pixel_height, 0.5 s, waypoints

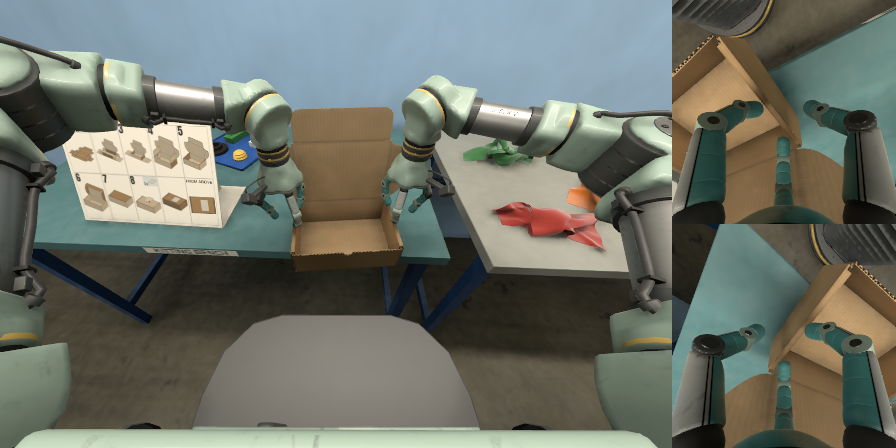R 158 386 406, -1 100 0, -100 -2 -10, 54, tips 0 -33 147, 31 18 147, -31 18 147. L -115 387 389, 3 100 -1, -100 3 -3, 53, tips 0 34 147, 28 -19 147, -31 -19 148. Base. Head 0 47. Camera 489, 0 74 68, 100 0 0

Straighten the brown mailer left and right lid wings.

R406186174499439500480t500510497i486492496m513493496 L282191174499561501487t500497501i497503499m505504500 B500500500
